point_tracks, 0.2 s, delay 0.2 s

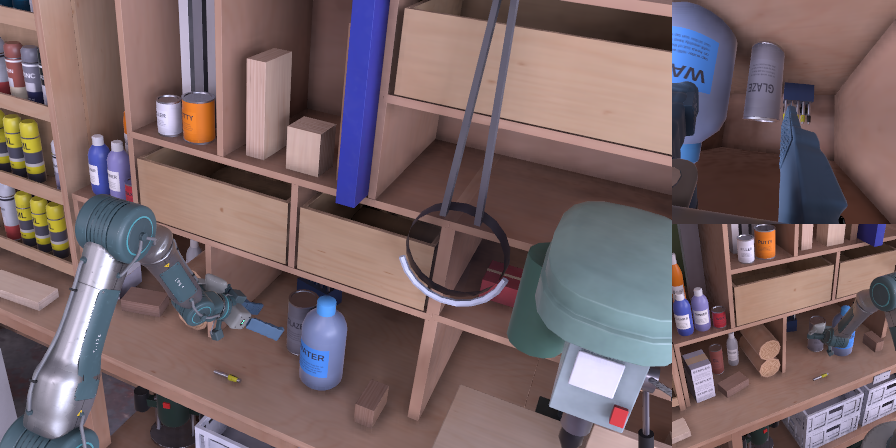R -203 225 1663, 50 17 85, -67 -54 50, 90. Camera 1204, 8 -87 -49
0: (227.9, 306.5, 1.561)
1: (270.4, 322.3, 1.635)
2: (244.6, 296.6, 1.690)

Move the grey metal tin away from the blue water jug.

0: (226.6, 317.4, 1.609)
1: (274.8, 322.6, 1.668)
2: (249.3, 301.2, 1.732)
